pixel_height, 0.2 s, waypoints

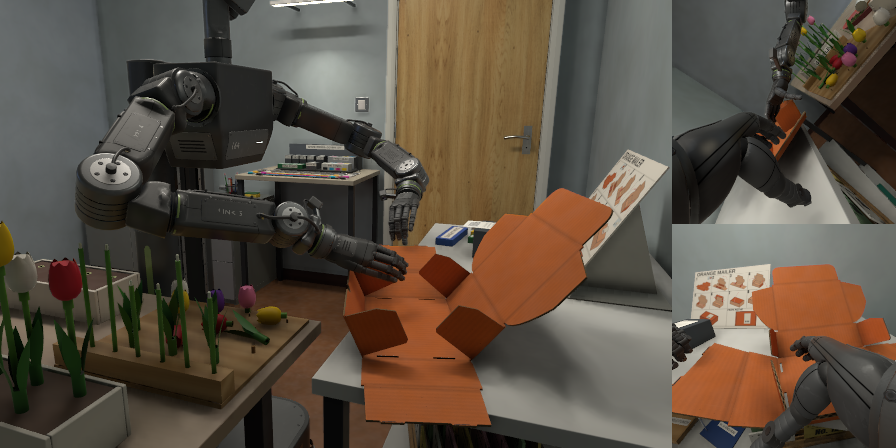R 75 299 910, 45 68 58, 85 -13 -51, 81, tips 12 -25 94, 18 103 95, 4 103 96, -11 104 94, -24 99 77. L 147 288 1091, 2 91 -41, 38 37 84, 71, tips 13 3 104, 18 -81 106, 4 -81 105, -10 -81 102, -23 -82 89. Base. Camera 413, 0 23 97, 100 0 0

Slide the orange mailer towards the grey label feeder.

R375254139t500501501i500500500m500500501r500500500l500501499 L399231139500500500499t501499500i500500500m500500500 B500500500
